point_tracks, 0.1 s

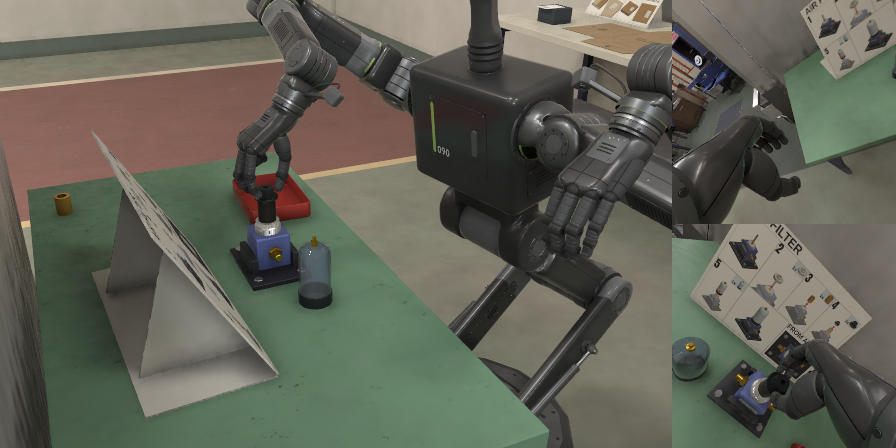R -121 -64 1216, 1 89 46, -84 25 -48, 28, tips 16 25 124, 24 68 125, 6 68 125, -10 42 56, -22 42 51. L 299 17 869, 0 89 46, 82 -26 51, 52, tips 15 -13 124, 21 -80 125, 4 -80 125, -12 -81 122, -28 -83 109. Base. Camera 652, 0 -89 -45
0: (261.9, 120.3, 1.162)
1: (277.9, 183.0, 1.228)
2: (253.5, 189.2, 1.205)
3: (0.016, 0.025, 0.124)
4: (0.024, 0.068, 0.125)
5: (0.006, 0.068, 0.125)
6: (-0.010, 0.042, 0.056)
7: (-0.022, 0.042, 0.051)
10: (590.2, 146.3, 0.815)
11: (592.6, 229.1, 0.888)
12: (555.4, 244.8, 0.851)
13: (0.015, -0.013, 0.124)
14: (0.021, -0.080, 0.125)
15: (0.004, -0.080, 0.125)
16: (-0.012, -0.081, 0.122)
17: (-0.028, -0.083, 0.109)
base: (0.000, 0.000, 0.000)

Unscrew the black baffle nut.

0: (261.5, 120.1, 1.162)
1: (280.5, 185.8, 1.217)
2: (249.4, 186.0, 1.216)
3: (0.016, 0.022, 0.124)
4: (0.024, 0.071, 0.125)
5: (0.006, 0.072, 0.125)
6: (-0.010, 0.041, 0.063)
7: (-0.021, 0.040, 0.057)
10: (590.1, 146.2, 0.815)
11: (592.8, 229.0, 0.888)
12: (555.3, 244.8, 0.851)
16: (-0.012, -0.080, 0.122)
